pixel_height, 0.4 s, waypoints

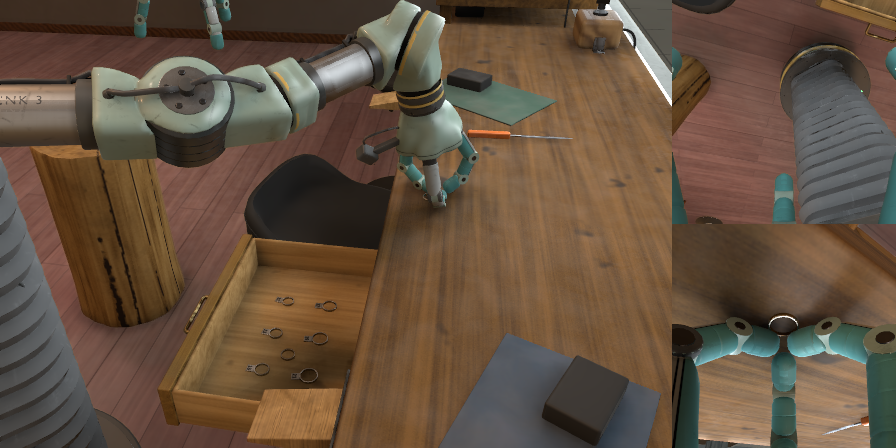R 141 457 742, 25 96 9, 16 -13 98, 9, tips 0 -13 132, 11 6 132, -11 6 132. L -224 270 943, 0 100 0, 56 0 -83, 142, tips 0 82 147, 71 -41 147, -71 -41 147. Camera 670, -1 56 83, 100 2 0

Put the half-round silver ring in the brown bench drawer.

R427198210496500511503t500499501i502500502m500500500 L193026400
